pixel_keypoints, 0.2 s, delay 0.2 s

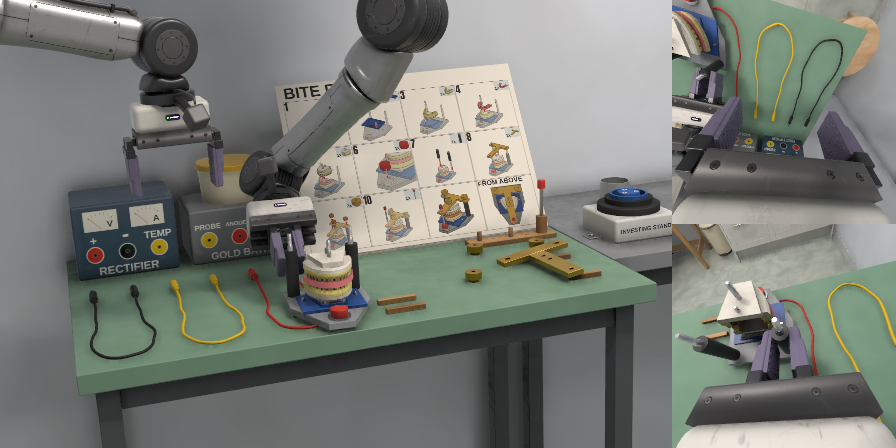R -64 52 1452, 20 69 -69, -98 11 -18, 16. L -207 -57 1344, 6 96 26, -95 14 -27, 94. Base. Camera 1337, -6 -96 -26

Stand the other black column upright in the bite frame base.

R440467500470550501437556499 L331297500 B500500500
